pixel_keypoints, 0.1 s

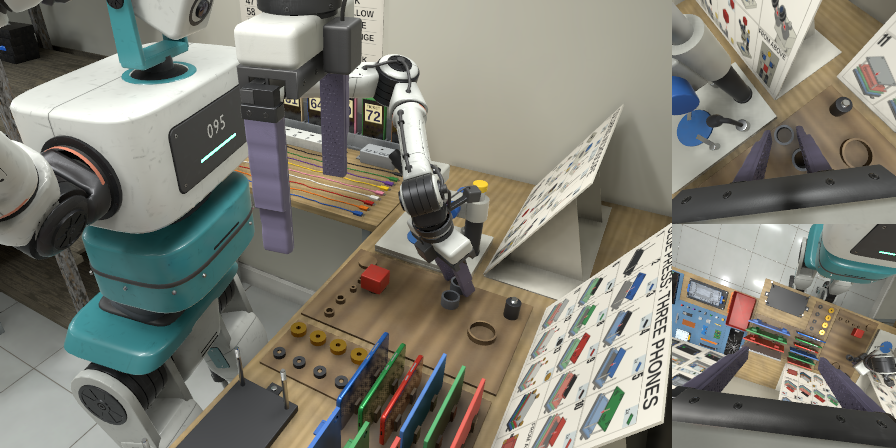R -25 -26 487, 2 83 55, 33 -53 78, 128. L 244 114 1043, 40 63 67, 49 48 -73, 46. Base. Camera 1503, -2 -83 -55

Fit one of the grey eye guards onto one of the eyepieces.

R466266500 L605532502632600502610572502 B500500500
